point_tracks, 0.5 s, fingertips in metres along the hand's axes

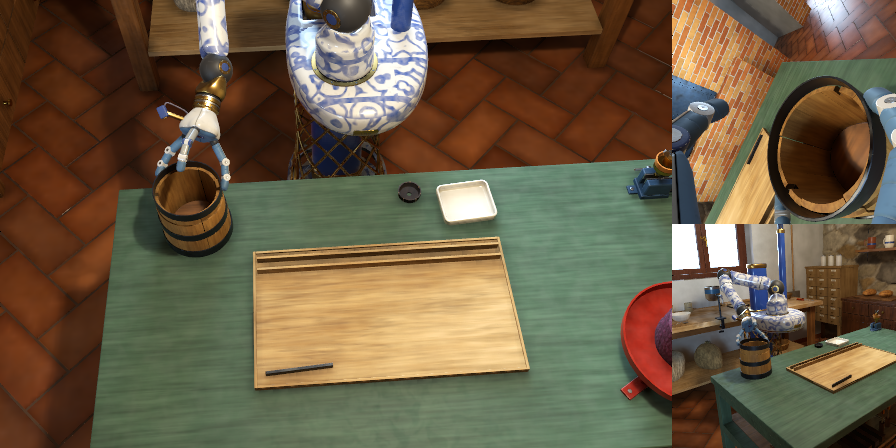R -322 -107 1549, -21 96 -21, 1 22 98, 141, tips 0 -66 146, 75 42 141, -73 40 143. Base. Camera 1442, 0 -54 -84
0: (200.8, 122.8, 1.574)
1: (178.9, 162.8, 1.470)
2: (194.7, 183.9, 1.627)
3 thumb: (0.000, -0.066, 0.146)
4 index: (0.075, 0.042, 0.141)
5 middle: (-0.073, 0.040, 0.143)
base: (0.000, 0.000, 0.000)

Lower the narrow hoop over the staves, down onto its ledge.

0: (199.2, 123.7, 1.569)
1: (178.1, 167.4, 1.478)
2: (194.2, 183.2, 1.622)
3 thumb: (0.000, -0.065, 0.147)
4 index: (0.007, 0.033, 0.140)
5 middle: (-0.005, 0.036, 0.139)
